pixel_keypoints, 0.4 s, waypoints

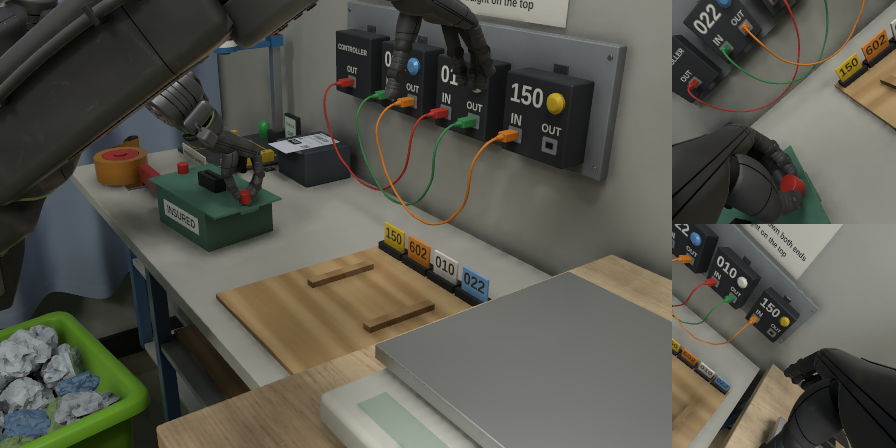R 100 -149 747, 1 92 40, 86 -21 47, 81, tips 13 -10 103, 18 89 104, 3 90 105, -11 90 102, -24 88 86. L -149 -52 1142, 3 90 44, -77 30 -57, 13, tips 13 -27 104, 20 -52 105, 5 -53 105, -9 -35 47, -18 -35 43. Base. Camera 512, -1 -91 -40

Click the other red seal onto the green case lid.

R599125500554299500629282500 L401349502403458505413453498t501488496i499506498m500507497r500500500l500500500 B500500500
